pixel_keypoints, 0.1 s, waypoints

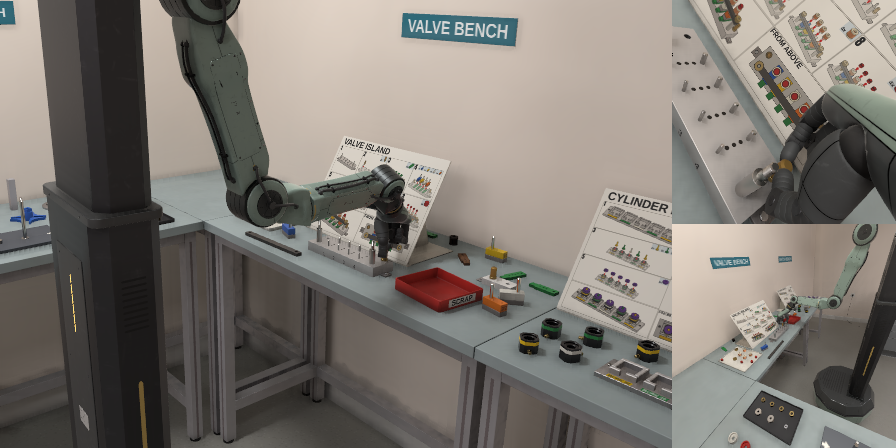R 130 80 1779, -2 94 35, 32 -33 89, 2, tips 22 40 128, 25 68 130, 8 54 76, -14 52 68. Base. Camera 666, 3 -95 -31

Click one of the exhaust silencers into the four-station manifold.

R551485502548552504549550500t501512495i502488493m500499501r500500500
